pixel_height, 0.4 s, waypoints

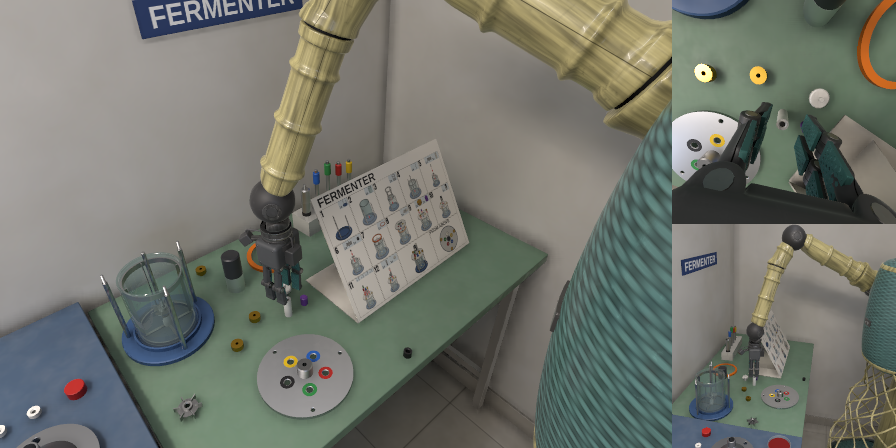R -131 699 715, 0 100 0, 54 0 84, 42. Base. Camera 784, -1 59 80, 100 2 0

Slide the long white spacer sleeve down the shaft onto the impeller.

R286298051500500500488 B500500500
